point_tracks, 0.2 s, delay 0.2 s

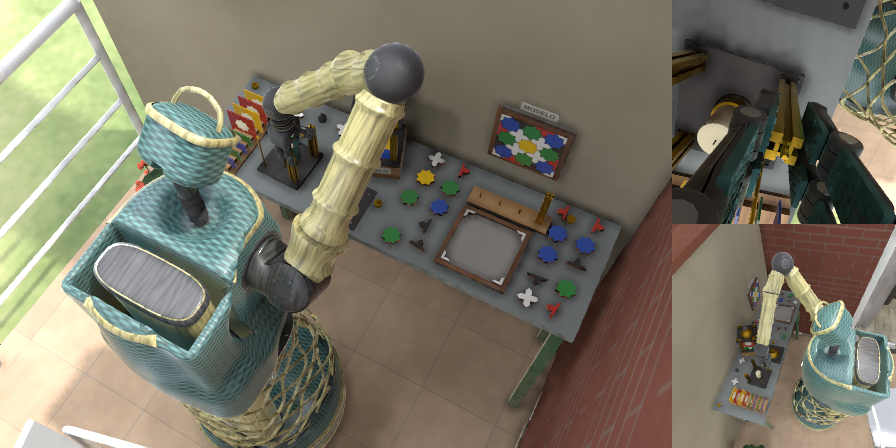R -133 -196 1885, 5 48 88, -52 76 -39, 19. Base. Camera 1678, -6 -49 -87
0: (283.5, 128.8, 1.780)
1: (292.3, 149.3, 1.893)
2: (284.7, 159.2, 1.878)
base: (0.000, 0.000, 0.000)

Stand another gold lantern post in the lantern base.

0: (283.8, 128.9, 1.785)
1: (291.6, 151.3, 1.894)
2: (285.9, 158.6, 1.883)
